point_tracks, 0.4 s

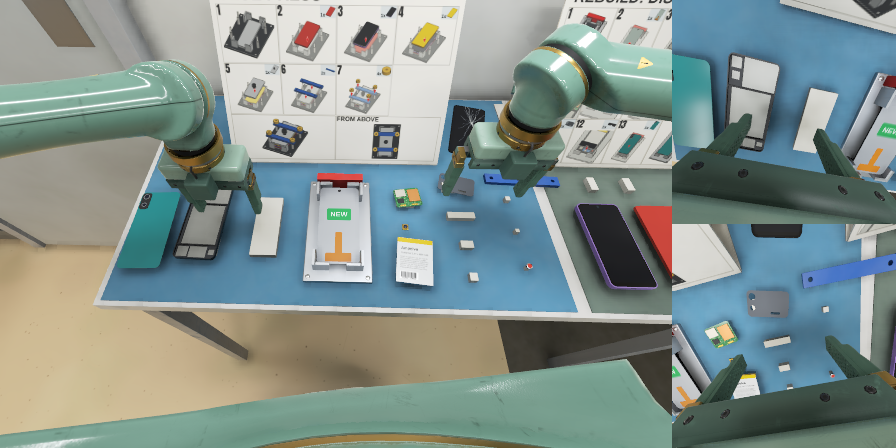R 246 -60 525, 0 50 86, 100 2 -1, 110. L -180 -32 528, 1 50 86, 100 4 -3, 86. Base. Camera 1325, 0 -51 -86
0: (519.1, 132.8, 0.421)
1: (443.7, 186.3, 0.526)
2: (522.3, 187.7, 0.524)
10: (200.4, 154.2, 0.424)
11: (259.0, 204.8, 0.526)
12: (196.5, 202.6, 0.530)
base: (0.000, 0.000, 0.000)

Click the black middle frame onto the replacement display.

0: (519.0, 133.0, 0.422)
1: (443.7, 186.5, 0.526)
2: (522.3, 187.8, 0.524)
10: (162.7, 160.0, 0.440)
11: (226.2, 208.3, 0.542)
12: (165.4, 205.8, 0.545)
